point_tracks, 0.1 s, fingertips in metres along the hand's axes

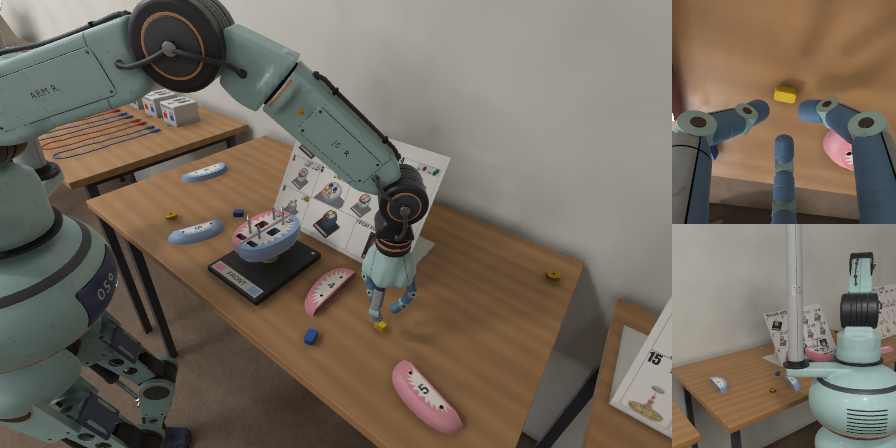R 89 159 702, -4 81 58, 56 50 -66, 29, tips 0 -23 147, 19 11 146, -20 12 146. Base. Camera 598, 4 -81 -58
0: (389.4, 258.7, 0.632)
1: (373.4, 297.9, 0.718)
2: (389.8, 314.6, 0.686)
3 thumb: (0.000, -0.023, 0.147)
4 index: (0.019, 0.011, 0.146)
5 middle: (-0.020, 0.012, 0.146)
base: (0.000, 0.000, 0.000)

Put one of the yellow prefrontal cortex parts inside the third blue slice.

0: (388.9, 262.9, 0.638)
1: (372.0, 301.8, 0.723)
2: (390.5, 317.3, 0.693)
3 thumb: (0.000, -0.023, 0.146)
4 index: (0.020, 0.012, 0.146)
